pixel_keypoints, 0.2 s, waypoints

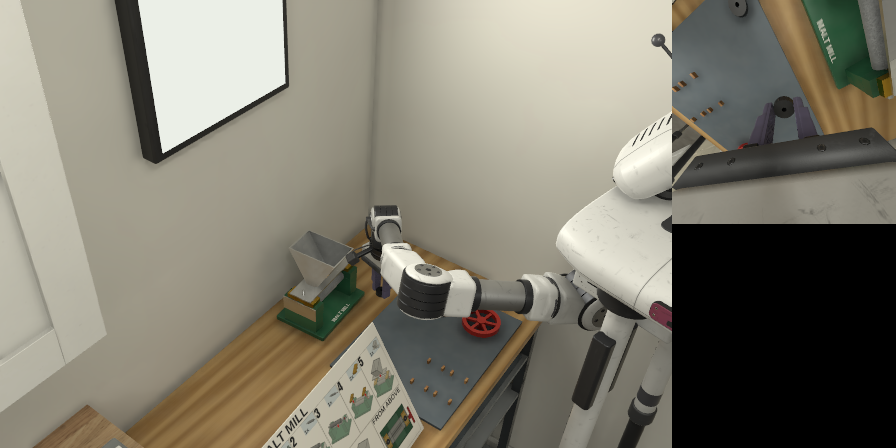R 114 164 1872, -1 78 62, -61 -50 62, 27. Base. Camera 1432, 1 -79 -62

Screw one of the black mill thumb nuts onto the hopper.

R545512512546568516540563507 B500500500
